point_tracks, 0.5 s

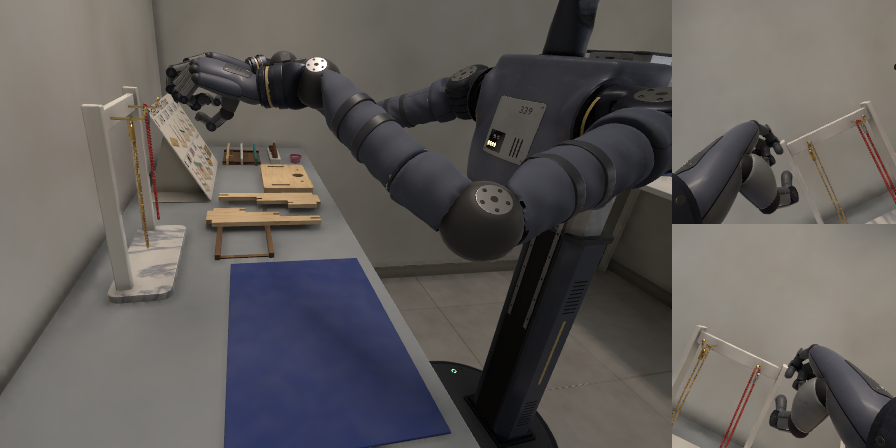R -304 -281 819, -61 78 -13, -65 -59 -47, 15, tips 17 26 106, 17 68 107, 6 43 74, -10 40 66, -21 39 60. L -242 -178 608, -76 53 38, 65 60 47, 15, tips 17 -26 106, 17 -68 107, 6 -44 74, -10 -40 66, -22 -39 59. Base. Camera 1249, 8 -91 -42
0: (230.2, 52.5, 0.835)
1: (200.6, 98.6, 0.828)
2: (187.2, 86.4, 0.811)
3: (0.017, 0.026, 0.106)
4: (0.017, 0.068, 0.107)
5: (0.006, 0.043, 0.074)
6: (-0.010, 0.040, 0.066)
7: (-0.021, 0.039, 0.060)
10: (232.6, 59.3, 0.562)
11: (192.5, 119.2, 0.616)
12: (174.2, 103.3, 0.600)
13: (0.017, -0.026, 0.106)
14: (0.017, -0.068, 0.107)
15: (0.006, -0.044, 0.074)
16: (-0.010, -0.040, 0.066)
17: (-0.022, -0.039, 0.059)
base: (0.000, 0.000, 0.000)

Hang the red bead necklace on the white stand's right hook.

0: (253.5, 50.5, 0.862)
1: (225.4, 95.3, 0.854)
2: (212.7, 83.4, 0.837)
3: (0.017, 0.026, 0.107)
5: (0.006, 0.043, 0.073)
7: (-0.021, 0.039, 0.059)
10: (269.1, 57.0, 0.556)
11: (225.8, 118.0, 0.610)
12: (208.1, 101.9, 0.594)
13: (0.017, -0.025, 0.106)
